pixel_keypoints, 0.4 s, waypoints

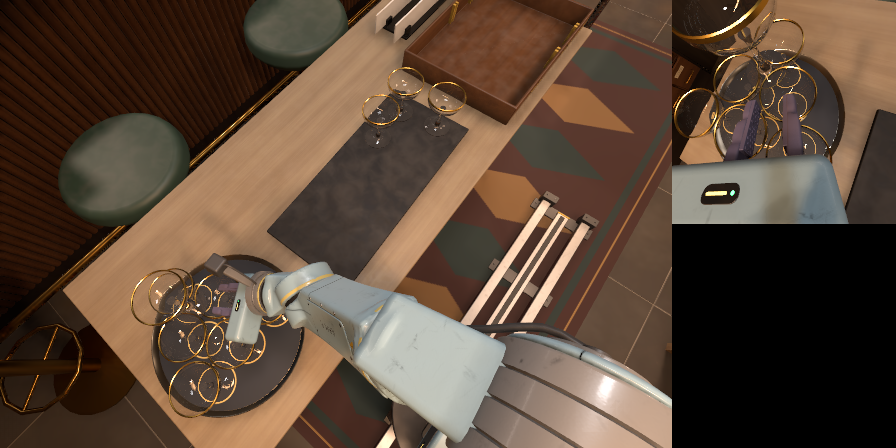R -194 119 574, -82 9 56, 15 -92 37, 28. Base. Camera 731, -5 -38 -93

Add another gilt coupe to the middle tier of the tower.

R499528539444532550455498546
